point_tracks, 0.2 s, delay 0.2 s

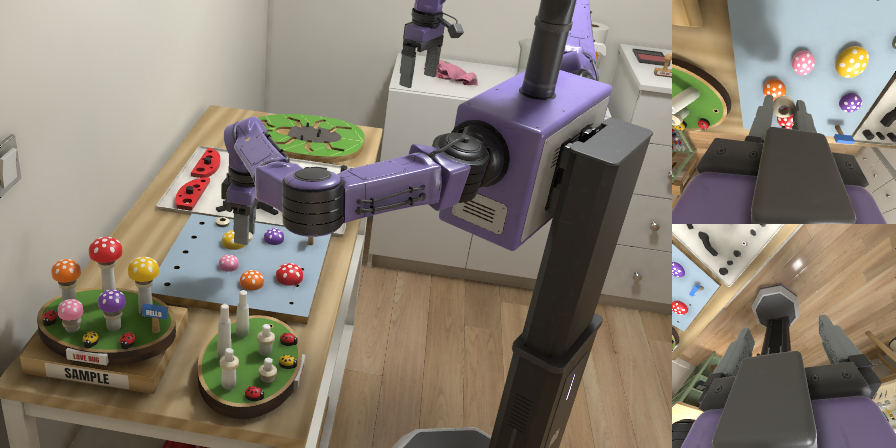R 190 -342 1789, -8 85 52, 61 -37 70, 94. L -186 18 1579, -9 85 53, 21 -50 84, 31. Camera 983, 8 -85 -52
0: (424.8, 23.7, 1.727)
1: (403.8, 80.9, 1.750)
2: (430.5, 69.3, 1.829)
10: (245.1, 180.4, 1.516)
11: (247.3, 225.6, 1.601)
12: (239.7, 238.4, 1.558)

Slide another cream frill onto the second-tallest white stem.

0: (424.8, 23.8, 1.727)
1: (403.8, 80.9, 1.750)
2: (430.6, 69.3, 1.829)
10: (244.8, 200.9, 1.408)
11: (244.9, 252.9, 1.479)
12: (242.1, 258.6, 1.462)
